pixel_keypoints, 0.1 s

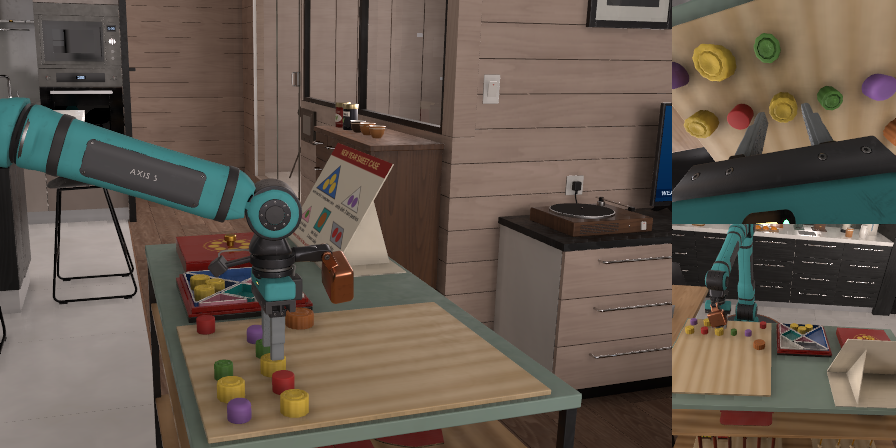R -101 194 1177, -1 97 23, -30 -22 93, 48. Camera 512, 1 -97 -23

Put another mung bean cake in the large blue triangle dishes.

R436582502441700504432677500
